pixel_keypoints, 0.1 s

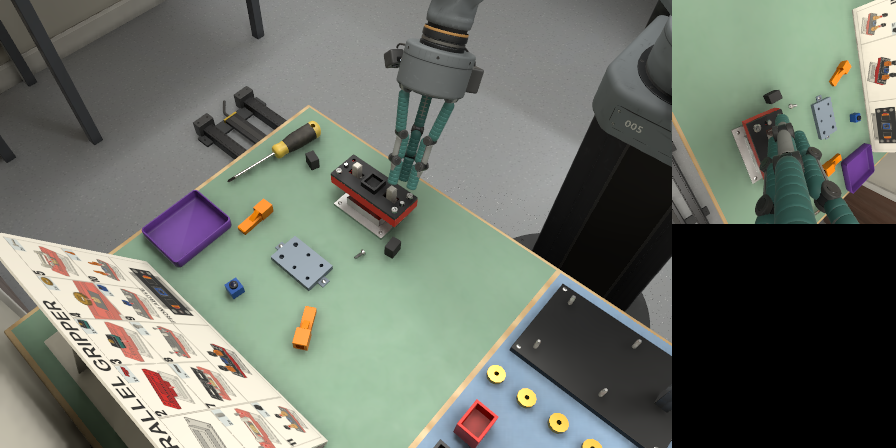R 105 -73 886, -21 88 43, -19 40 -90, 19. Base. Camera 809, -3 -57 -82

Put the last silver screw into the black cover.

R580322484559424493564441495 B500500500
